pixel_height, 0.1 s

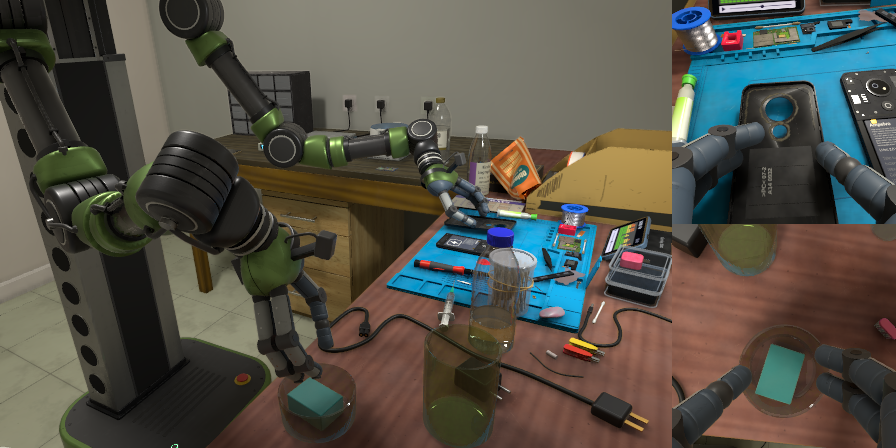R -40 328 435, 36 91 -21, -32 -9 -94, 47, tips 0 -33 145, 12 31 147, -12 31 147. L 303 385 984, 65 62 -44, -64 13 -76, 45, tips 0 32 145, 12 -23 145, -12 -38 147. Camera 420, -2 37 93, 100 4 0

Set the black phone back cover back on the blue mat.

R298333106485500484501t500500500i500501500m500501500 L475218026500500500485t500495499i500500500m500510499
